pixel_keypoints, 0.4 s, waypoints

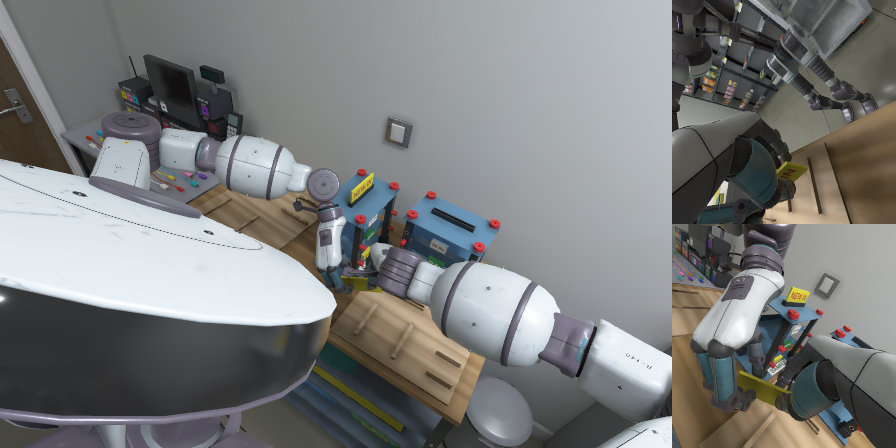R 92 147 919, -14 65 75, 17 -73 66, 0, tips 22 49 153, 33 69 155, 9 69 154. L 27 143 934, 45 68 57, 19 -70 69, 27, tips 21 -34 153, 33 -82 155, 9 -82 154. Base. Camera 890, 5 -74 -67

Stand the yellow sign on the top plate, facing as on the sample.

R546543500534590497535577503t502523491i498488495m499488494 L488536500511572495509588505t500493500i500509500m500507500 B500500500
